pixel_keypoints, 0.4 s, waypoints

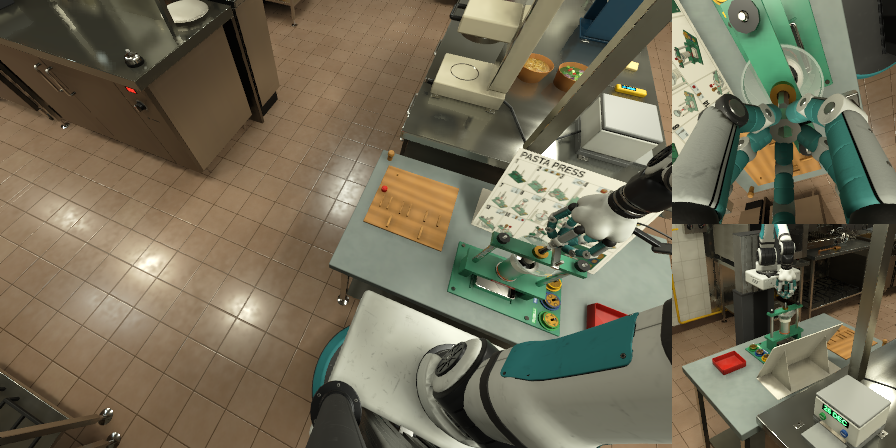R 527 37 619, 0 47 88, -98 -18 9, 23, tips 0 -18 146, 18 -8 146, 11 17 147, -12 16 146, -18 -5 146. Base. Camera 890, 0 -47 -88

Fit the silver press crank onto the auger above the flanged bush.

R764487535725528529713525525t499507496i493512495m493481488r505484492l512510492 B500500500
